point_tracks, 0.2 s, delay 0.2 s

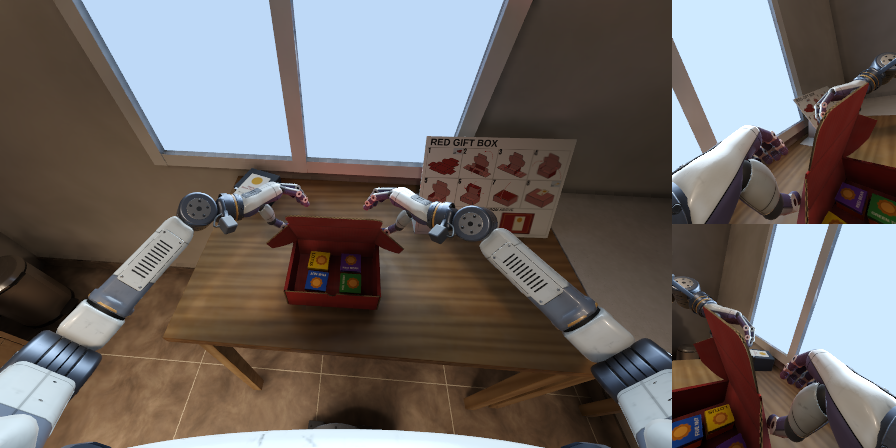R 98 -14 679, -61 39 70, -45 -89 10, 53, tips 13 14 124, 21 81 125, 4 81 125, -12 82 122, -27 84 109. L -98 -24 686, 62 43 66, -52 85 -7, 53, tips 13 -13 124, 21 -81 125, 4 -82 125, -12 -82 122, -27 -85 109. Base. Head 0 50. Camera 709, 0 -64 -76
0: (414.4, 194.9, 0.595)
1: (381.9, 230.6, 0.675)
2: (368.0, 204.3, 0.682)
3: (0.013, 0.014, 0.124)
4: (0.021, 0.081, 0.125)
5: (0.004, 0.081, 0.125)
6: (-0.012, 0.082, 0.122)
7: (-0.027, 0.084, 0.109)
10: (256.0, 188.4, 0.607)
11: (287.3, 225.9, 0.683)
12: (303.0, 200.6, 0.688)
13: (0.013, -0.013, 0.124)
14: (0.021, -0.081, 0.125)
15: (0.004, -0.082, 0.125)
16: (-0.012, -0.082, 0.122)
17: (-0.027, -0.085, 0.109)
base: (0.000, 0.000, 0.000)
head: (0.000, 0.872)

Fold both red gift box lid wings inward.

0: (412.9, 196.1, 0.599)
1: (380.8, 231.9, 0.679)
2: (366.7, 205.0, 0.686)
3: (0.020, 0.011, 0.125)
4: (0.021, 0.082, 0.125)
5: (0.004, 0.082, 0.125)
10: (257.4, 189.8, 0.611)
11: (288.2, 227.2, 0.687)
12: (304.0, 201.6, 0.692)
13: (0.019, -0.012, 0.124)
15: (0.004, -0.081, 0.125)
